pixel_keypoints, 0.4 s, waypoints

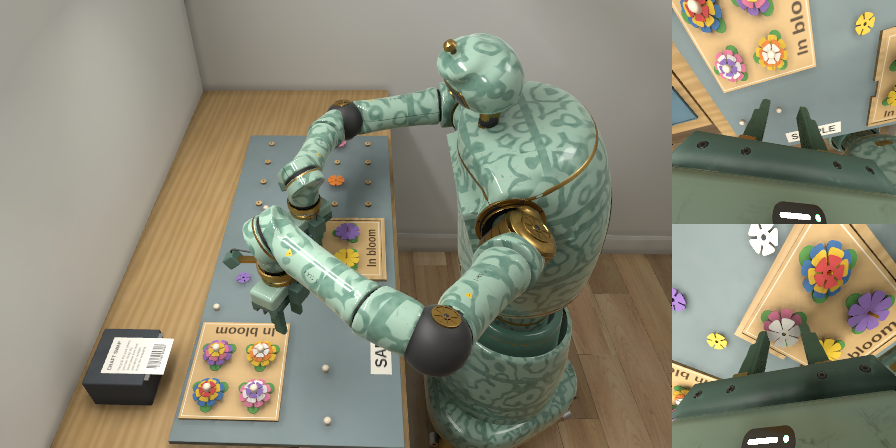R -60 57 1212, 4 71 70, 69 -52 50, 43. L -85 167 970, 6 72 69, 51 -62 60, 39. Base. Camera 924, -2 -73 -68

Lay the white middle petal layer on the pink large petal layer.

R468485507464553508481532505 L444572500 B500500500
